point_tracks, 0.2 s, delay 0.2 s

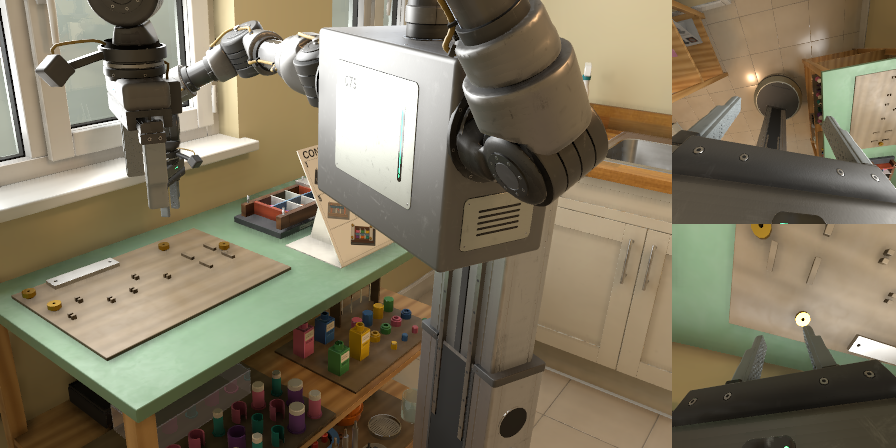R -413 -40 1594, -2 92 39, -16 38 -91, 50. L -219 -50 736, -2 92 38, -46 -35 82, 110. Base. Camera 693, 2 -92 -38
0: (165.5, 160.7, 1.548)
1: (175.0, 202.0, 1.626)
2: (163.8, 211.9, 1.562)
10: (134.3, 74.0, 0.689)
11: (133.2, 164.0, 0.789)
12: (158.0, 197.4, 0.683)
base: (0.000, 0.000, 0.000)

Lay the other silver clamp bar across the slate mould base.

0: (165.7, 160.6, 1.548)
1: (175.2, 201.9, 1.627)
2: (164.0, 211.9, 1.562)
10: (134.6, 73.9, 0.689)
11: (133.4, 163.9, 0.789)
12: (158.3, 197.3, 0.683)
base: (0.000, 0.000, 0.161)
